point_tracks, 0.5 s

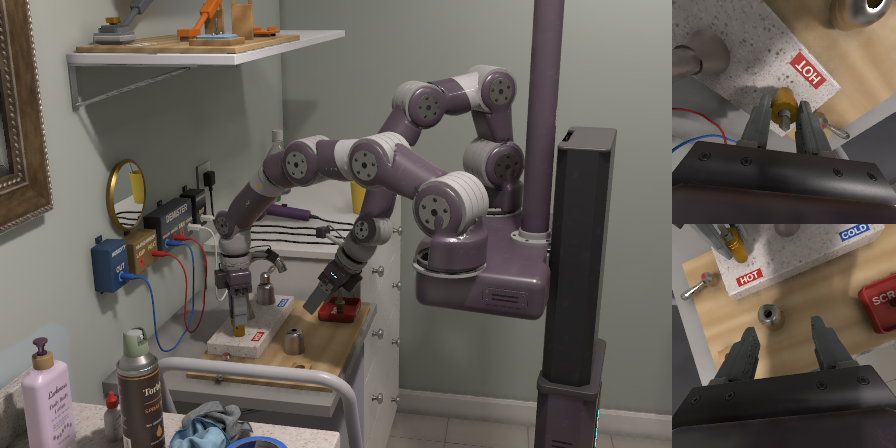R -40 170 1705, -52 71 48, 42 -27 86, 62. L -220 209 1730, 1 96 29, 33 27 -90, 31. Base. Camera 782, -1 -96 -29
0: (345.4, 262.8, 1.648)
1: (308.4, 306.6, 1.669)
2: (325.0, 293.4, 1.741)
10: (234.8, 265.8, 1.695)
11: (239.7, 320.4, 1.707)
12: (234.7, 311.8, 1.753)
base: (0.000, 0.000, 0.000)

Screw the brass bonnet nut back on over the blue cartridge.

0: (345.5, 262.7, 1.648)
1: (308.6, 306.5, 1.669)
2: (325.1, 293.3, 1.741)
10: (234.3, 268.5, 1.695)
11: (237.7, 320.4, 1.721)
12: (235.7, 316.9, 1.739)
